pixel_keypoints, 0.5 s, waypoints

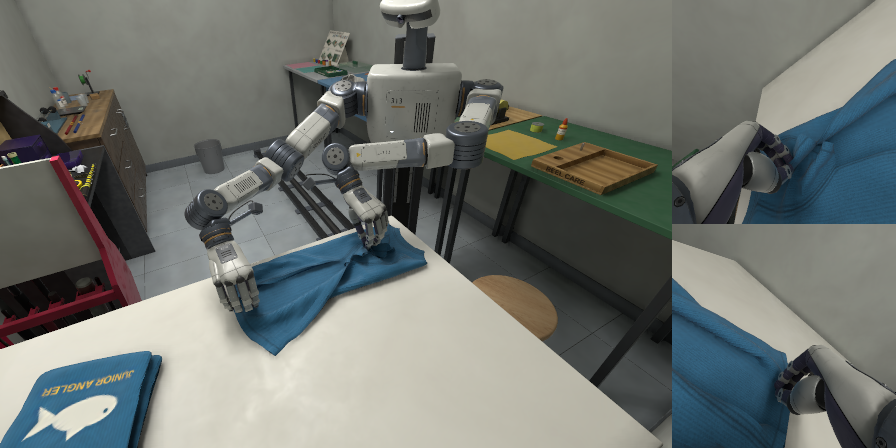R -183 168 693, 18 91 38, 50 25 -83, 0, tips 14 43 124, 21 53 125, 4 53 125, -13 51 122, -27 53 109. L 78 46 815, 15 88 46, -58 -30 76, 0, tips 15 -43 123, 21 -56 125, 4 -55 124, -12 -51 122, -28 -54 109. Base. Camera 1362, -5 -81 -58

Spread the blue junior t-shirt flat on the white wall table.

R398541501413611501416616501t501501500i500498500m500500500r500499500l500500500 L524462504526523504531527504t501495498i500503499m500500500r500500500l500499500 B500500500
